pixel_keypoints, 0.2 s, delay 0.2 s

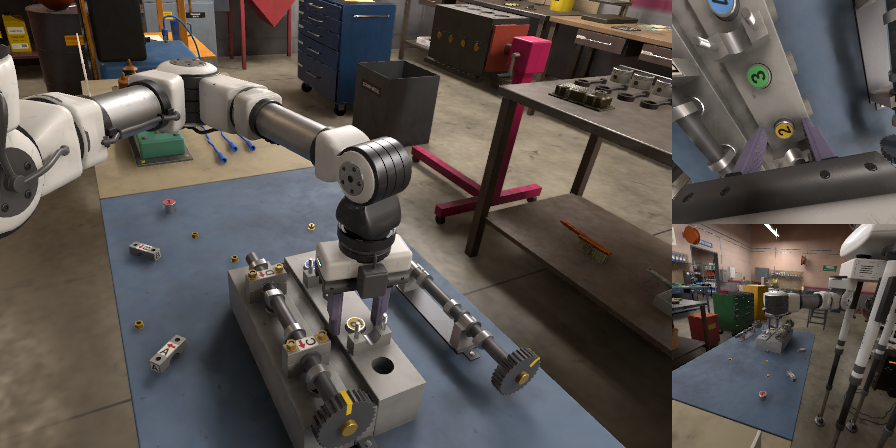R 27 130 645, -6 85 53, 96 -10 27, 49. Base. Camera 530, 6 -85 -52

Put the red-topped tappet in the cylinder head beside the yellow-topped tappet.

R528528495494643494544631496 B500500500
